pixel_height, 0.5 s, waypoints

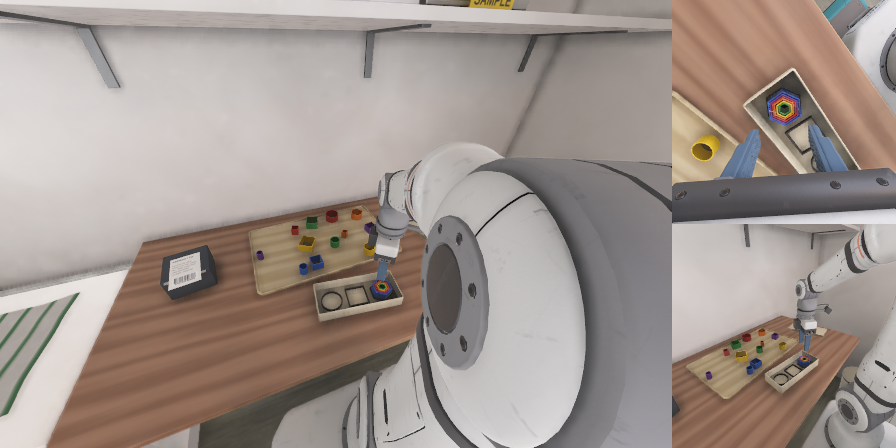R 123 447 389, 0 100 0, -30 0 -95, 54. Base. Camera 560, 0 62 79, 100 0 0

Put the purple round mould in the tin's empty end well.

R345260097500511500494
